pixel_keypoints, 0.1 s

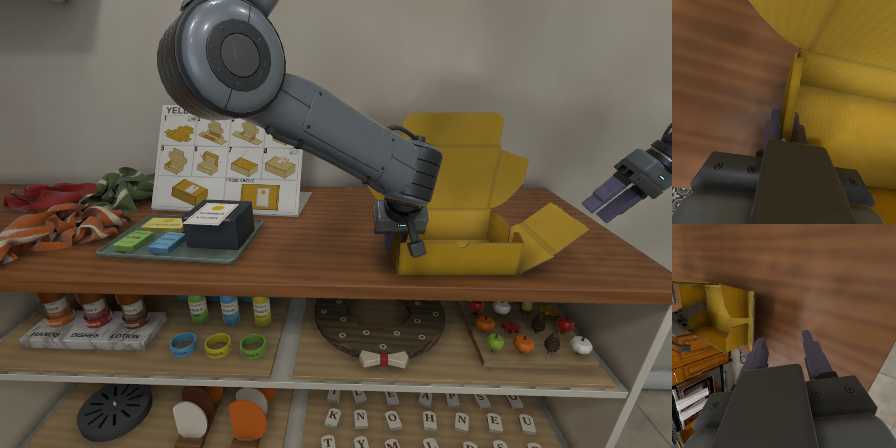R 532 -29 736, -55 67 50, 82 33 46, 50. L 121 38 766, 1 53 85, 100 0 -1, 13. Base. Camera 383, -1 -91 -41

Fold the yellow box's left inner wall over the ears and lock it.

R816377475755447466767457482 L563485505561531504548531504 B500500500
